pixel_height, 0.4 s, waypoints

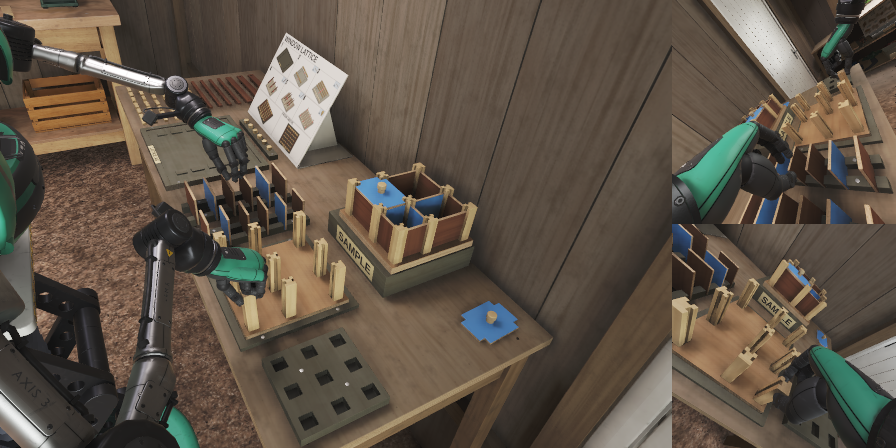R -120 606 560, 8 100 -1, 85 -6 52, 4, tips 15 34 123, 16 62 124, 7 45 63, -10 42 56, -22 42 51. L -204 565 896, 29 94 -19, -80 35 49, 18, tips 15 -30 124, 24 -63 125, 6 -64 125, -10 -40 66, -21 -39 60. Base. Camera 703, 4 61 79, 100 -6 0

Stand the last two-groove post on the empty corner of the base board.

R248297095501500504496t505536481i506464480m500500500r500500500l501499500 L231174139500500500501t500500500i500499500r500500500l499500501 B500500500
